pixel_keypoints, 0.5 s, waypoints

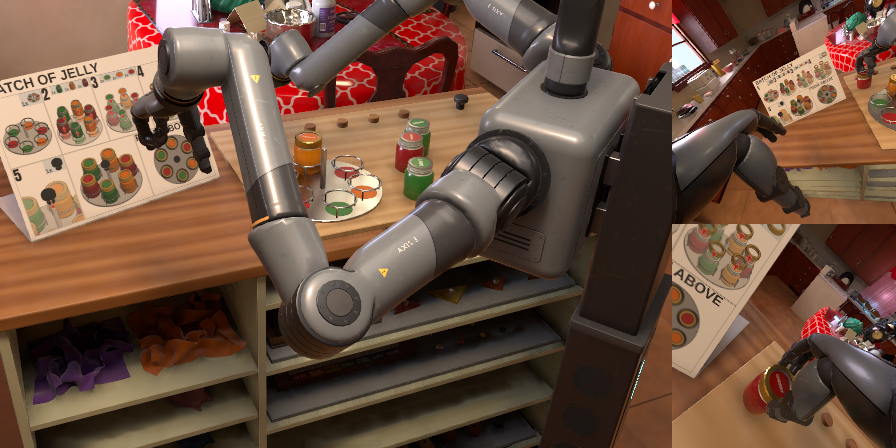R -176 -227 1761, -5 83 55, -60 -47 65, 50, tips 17 15 123, 27 82 125, 6 81 124, -14 43 56. L -229 -107 1167, 8 75 65, 75 39 -54, 95, tips 17 9 123, 29 -102 124, 6 -103 124, -13 -40 67. Base. Camera 870, 4 -84 -54

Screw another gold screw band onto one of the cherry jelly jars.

R419269500416353500423337500t503529493i499484498m500486497r500500500 L325284500368410500319371500t500500500i500500500m500500500r500500499 B500500500
